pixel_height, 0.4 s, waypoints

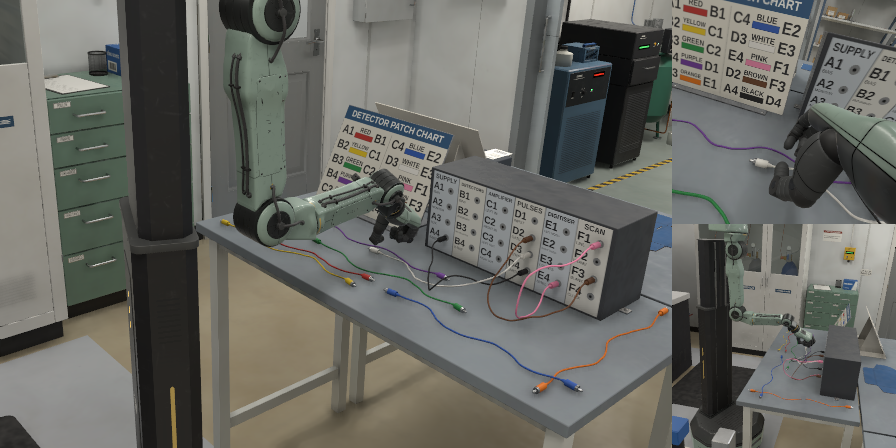R 161 783 1845, -25 91 32, 77 -1 63, 13, tips 22 34 129, 23 79 131, 8 53 89, -13 48 80. Base. Camera 831, 2 37 93, 100 -4 0

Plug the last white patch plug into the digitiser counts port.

R373249011499501501501i500500500m500500500r500500499
